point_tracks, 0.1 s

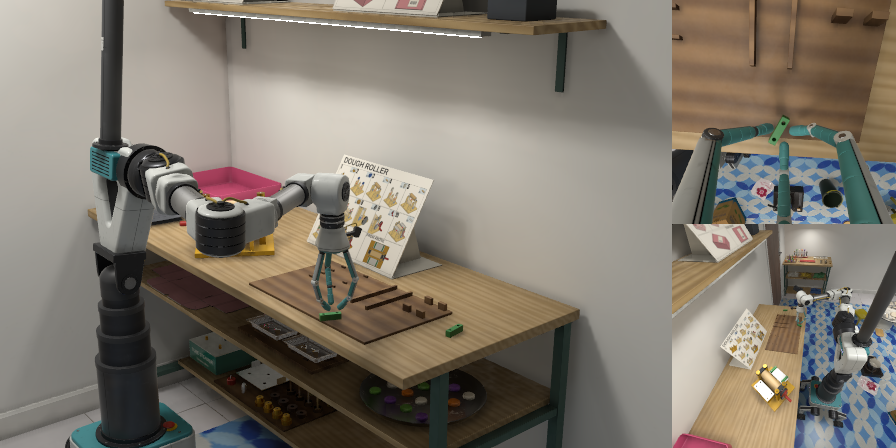R -7 198 2118, 1 96 30, 21 29 -94, 25, tips 0 -25 199, 14 8 199, -13 8 199. Base. Camera 1663, -1 -96 -29
0: (331.6, 257.3, 2.083)
1: (330.3, 300.1, 2.139)
2: (334.0, 306.9, 2.097)
3: (0.000, -0.025, 0.199)
4: (0.014, 0.008, 0.199)
5: (-0.013, 0.008, 0.199)
base: (0.000, 0.000, 0.000)

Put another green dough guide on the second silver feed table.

0: (331.9, 265.2, 2.091)
1: (330.7, 307.5, 2.147)
2: (334.0, 314.5, 2.105)
3: (0.000, -0.025, 0.200)
